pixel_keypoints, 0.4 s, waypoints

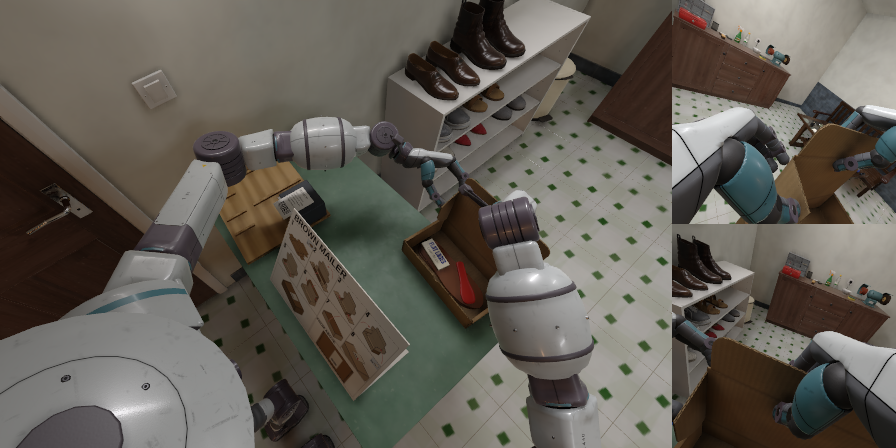R 398 -7 802, 2 32 95, 85 -51 16, 0, tips 23 47 152, 32 64 154, 6 65 154. L 320 -76 884, 37 93 -5, -92 36 -14, 48, tips 20 -24 153, 30 -93 155, 6 -93 155. Base. Camera 1735, -7 -50 -86

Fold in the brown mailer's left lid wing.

R678471512651500510657495510t502523491i498485493m500492496 L599407495613467492624460487t503474494i500516497m500510497 B500500500
